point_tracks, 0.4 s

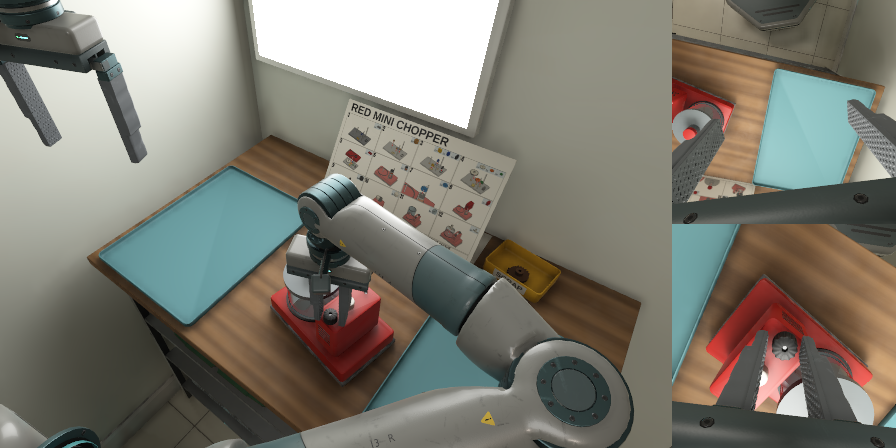R -9 159 767, -1 71 71, -96 -20 20, 33. L -333 -111 593, 0 71 71, -96 -20 19, 128. Camera 803, 0 -71 -71
0: (329.7, 270.2, 0.682)
1: (344.4, 316.8, 0.762)
2: (315.6, 309.5, 0.772)
10: (51.1, 55.6, 0.508)
11: (46.2, 133.3, 0.607)
12: (138.9, 150.7, 0.579)

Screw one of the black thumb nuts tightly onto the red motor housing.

0: (329.3, 269.9, 0.682)
1: (343.7, 308.7, 0.773)
2: (315.3, 317.7, 0.759)
10: (50.8, 55.6, 0.508)
11: (46.1, 133.4, 0.607)
12: (138.7, 150.6, 0.579)
